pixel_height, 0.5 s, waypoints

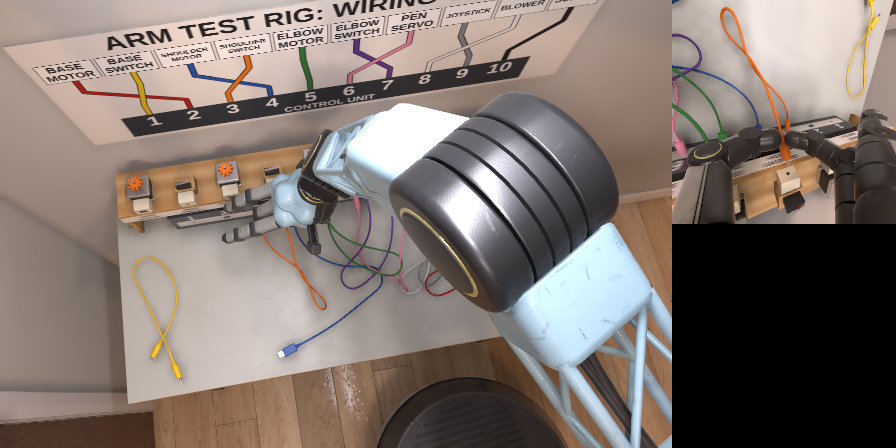R -98 1018 319, -37 93 -4, -92 -37 -11, 2, tips 0 -15 158, 30 106 171, 0 11 160, -30 99 174. Base. Camera 1157, 0 96 30, 100 0 0

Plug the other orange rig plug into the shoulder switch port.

R281218139496501500498t500507496i500501499m500489494r500495502 B500500500
